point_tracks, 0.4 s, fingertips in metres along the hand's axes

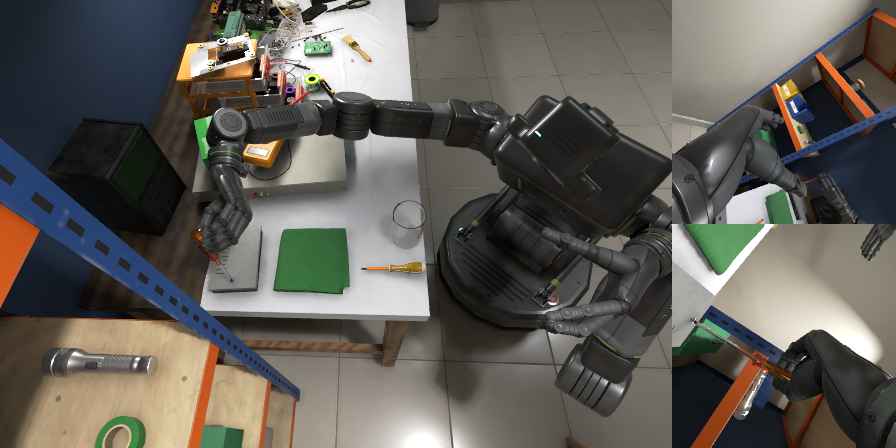R -231 34 677, -55 81 -22, 83 50 -26, 15, tips 14 30 124, 20 59 125, 4 60 124, -12 59 121, -28 57 110. L 285 67 497, -98 -18 13, 21 -89 41, 96, tips 15 12 123, 21 -106 124, 4 -106 125, -13 -107 122, -28 -104 102. Camera 1530, -7 -51 -86
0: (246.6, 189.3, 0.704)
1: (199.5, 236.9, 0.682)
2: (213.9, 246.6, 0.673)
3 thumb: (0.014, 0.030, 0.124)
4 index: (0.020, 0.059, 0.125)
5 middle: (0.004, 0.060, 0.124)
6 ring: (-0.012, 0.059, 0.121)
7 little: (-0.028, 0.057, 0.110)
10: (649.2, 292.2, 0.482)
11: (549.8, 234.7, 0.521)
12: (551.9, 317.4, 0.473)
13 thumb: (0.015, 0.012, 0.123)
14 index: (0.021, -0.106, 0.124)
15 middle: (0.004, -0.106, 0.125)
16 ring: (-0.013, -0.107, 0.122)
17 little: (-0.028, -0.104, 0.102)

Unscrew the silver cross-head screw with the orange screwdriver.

0: (256.3, 198.0, 0.691)
1: (203.3, 239.1, 0.680)
2: (209.6, 246.7, 0.673)
3 thumb: (0.019, 0.074, 0.102)
4 index: (0.019, 0.030, 0.110)
5 middle: (0.004, 0.052, 0.121)
6 ring: (-0.011, 0.052, 0.118)
10: (648.6, 292.1, 0.482)
11: (549.4, 234.7, 0.521)
12: (551.3, 317.4, 0.474)
